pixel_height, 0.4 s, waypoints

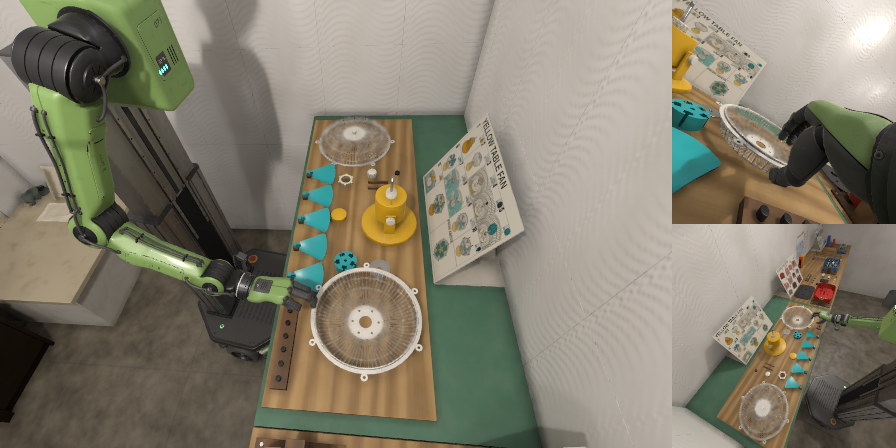R -135 803 369, 59 79 -14, 77 -61 -17, 45, tips 15 17 124, 23 77 125, 6 77 125, -10 40 66. Base. Camera 887, -5 79 61, 100 7 0

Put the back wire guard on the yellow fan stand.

R303299085500500500499t500500500i500500500m500500500r500500500 B500500500
